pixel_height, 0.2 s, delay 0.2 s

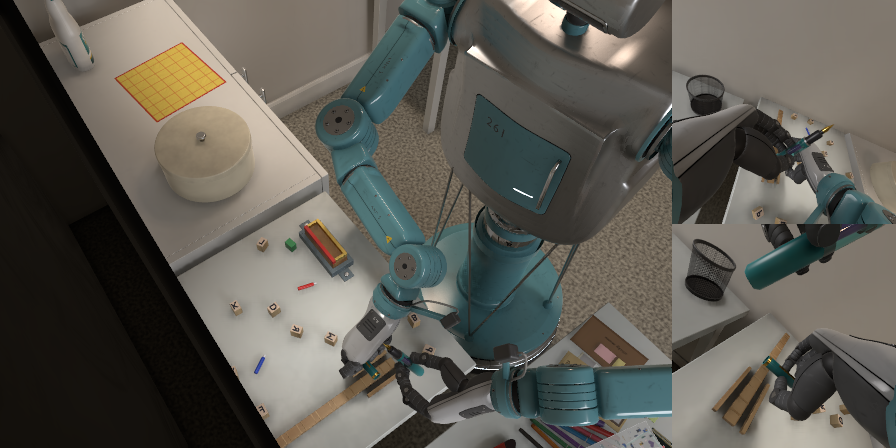R 27 963 340, -6 100 -5, -77 -8 -63, 2, tips 18 34 106, 18 58 108, 7 44 65. L 97 826 293, -53 37 76, 58 -50 64, 8, tips 12 -40 122, 25 -61 126, 7 -64 126. Base. Camera 1020, -1 84 55, 100 2 0

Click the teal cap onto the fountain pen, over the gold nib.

R350326130475481536498t501506497i502492496m500501499 L413348196482513472492t503478490i498512496m499515494
